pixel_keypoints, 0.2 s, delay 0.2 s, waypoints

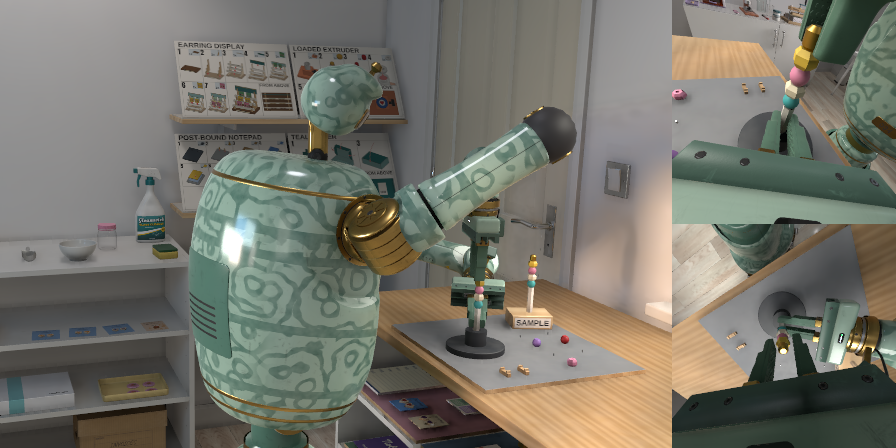R 285 98 1748, -4 98 20, -11 -20 97, 24. L 287 196 1768, -15 51 -85, -99 -6 14, 11. Base. Camera 590, 3 -98 -19

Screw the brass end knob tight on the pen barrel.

R643484500649574505629569494 L640591500634642499643643500 B500501500
